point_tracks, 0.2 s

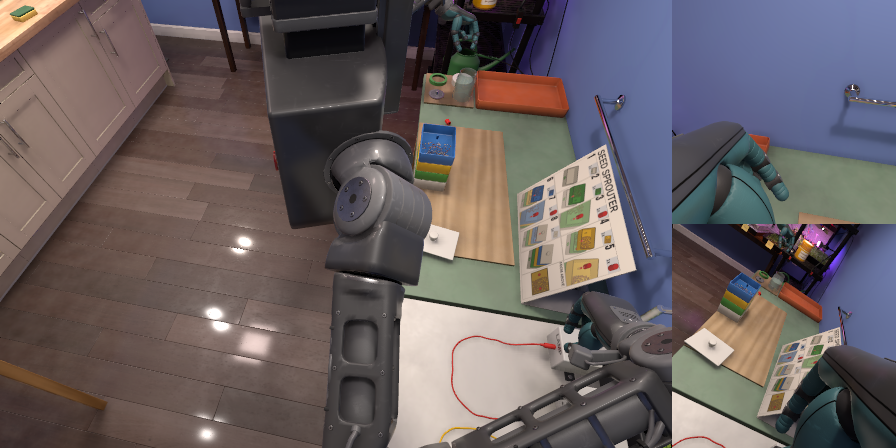R 364 175 580, 2 58 81, 33 -77 55, 6, tips 15 32 125, 16 62 126, 6 43 74, -10 40 66. L 446 -609 1284, 17 94 30, -97 21 -11, 20, tips 15 -22 124, 15 -71 125, 6 -43 74, -10 -40 66. Base. Camera 1775, -2 -59 -81
0: (616.2, 304.6, 0.482)
1: (570.4, 344.0, 0.573)
2: (570.1, 328.2, 0.587)
3: (0.015, 0.032, 0.125)
4: (0.016, 0.062, 0.126)
5: (0.006, 0.043, 0.074)
6: (-0.010, 0.040, 0.066)
10: (462.7, 6.6, 1.248)
11: (459.6, 46.4, 1.282)
12: (470.4, 44.6, 1.287)
13: (0.015, -0.022, 0.124)
14: (0.015, -0.071, 0.125)
15: (0.006, -0.043, 0.074)
16: (-0.010, -0.040, 0.066)
base: (0.000, 0.000, 0.000)

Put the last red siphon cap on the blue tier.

0: (616.1, 304.6, 0.482)
1: (570.3, 344.0, 0.573)
2: (570.1, 328.1, 0.587)
3: (0.015, 0.031, 0.125)
5: (0.006, 0.043, 0.073)
6: (-0.010, 0.041, 0.066)
10: (462.6, 6.0, 1.253)
11: (459.7, 45.7, 1.287)
12: (470.5, 43.9, 1.292)
